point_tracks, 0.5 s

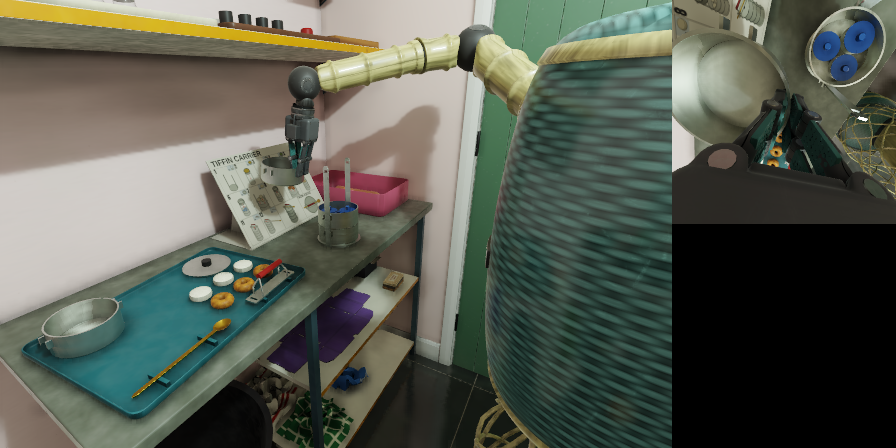R -105 -158 1020, -10 90 43, 85 30 -43, 7. Base. Camera 471, -3 -93 -37
0: (301.0, 126.0, 0.969)
1: (294.8, 167.1, 1.026)
2: (302.3, 169.3, 1.014)
base: (0.000, 0.000, 0.000)

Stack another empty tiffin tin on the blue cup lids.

0: (336.2, 110.6, 0.993)
1: (328.3, 151.5, 1.050)
2: (334.1, 153.1, 1.042)
